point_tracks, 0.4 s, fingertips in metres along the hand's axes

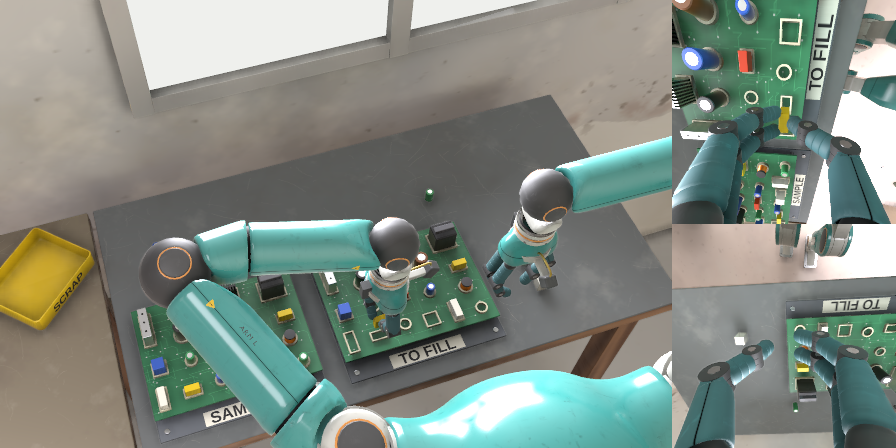R 287 92 1341, -1 56 83, -95 26 -19, 22, tips 0 -20 145, 12 19 147, -12 19 147. L 74 151 1352, -3 53 85, 32 81 -49, 5, tips 0 11 144, 12 -11 146, -12 -11 146. Base. Camera 1289, 1 -56 -83
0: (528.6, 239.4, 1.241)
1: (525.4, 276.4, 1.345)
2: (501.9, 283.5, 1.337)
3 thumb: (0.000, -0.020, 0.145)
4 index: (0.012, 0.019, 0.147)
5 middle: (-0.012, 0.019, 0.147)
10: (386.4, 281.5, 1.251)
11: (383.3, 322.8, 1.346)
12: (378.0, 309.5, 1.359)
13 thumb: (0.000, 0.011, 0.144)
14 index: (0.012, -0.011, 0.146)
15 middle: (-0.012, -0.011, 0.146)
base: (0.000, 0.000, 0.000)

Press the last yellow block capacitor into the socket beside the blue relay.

0: (528.6, 239.1, 1.242)
1: (525.4, 276.2, 1.345)
2: (501.7, 283.3, 1.337)
3 thumb: (0.000, -0.021, 0.145)
10: (386.3, 283.3, 1.255)
11: (382.6, 323.1, 1.352)
12: (378.4, 312.5, 1.362)
13 thumb: (0.000, -0.012, 0.132)
14 index: (0.012, 0.011, 0.135)
15 middle: (-0.012, 0.009, 0.136)
